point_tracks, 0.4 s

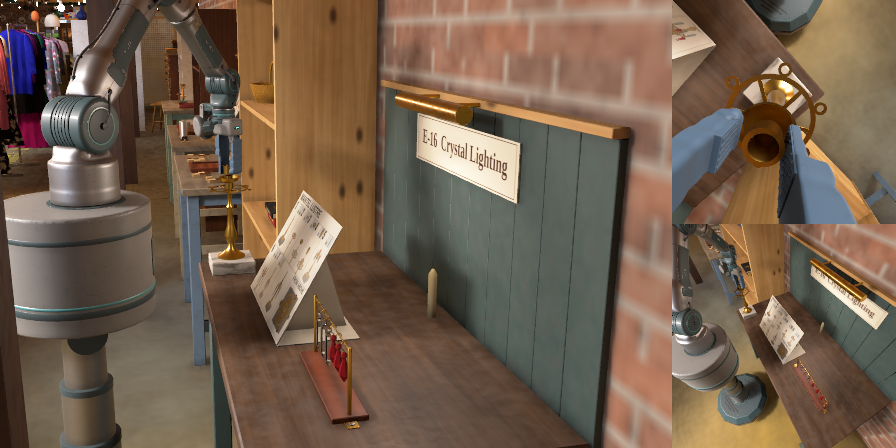R -318 -157 2234, -1 97 24, -69 -17 70, 39. Base. Camera 681, 0 -97 -24
0: (223.2, 126.6, 2.206)
1: (230.5, 169.7, 2.213)
2: (218.4, 167.1, 2.255)
base: (0.000, 0.000, 0.000)

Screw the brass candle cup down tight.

0: (220.4, 127.1, 2.191)
1: (231.9, 169.0, 2.223)
2: (211.2, 169.3, 2.217)
